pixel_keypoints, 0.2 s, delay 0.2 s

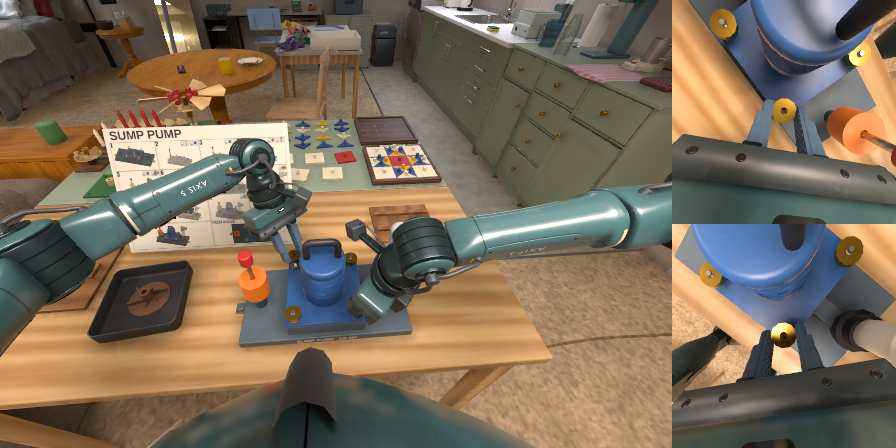R 44 140 491, -28 53 80, 58 -57 58, 28. L -91 58 573, 25 83 49, -68 52 -52, 27. Base. Camera 547, 0 -72 -70

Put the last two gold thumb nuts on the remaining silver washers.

R551581512517630515529606505 L435468503449550507463534498 B500500500
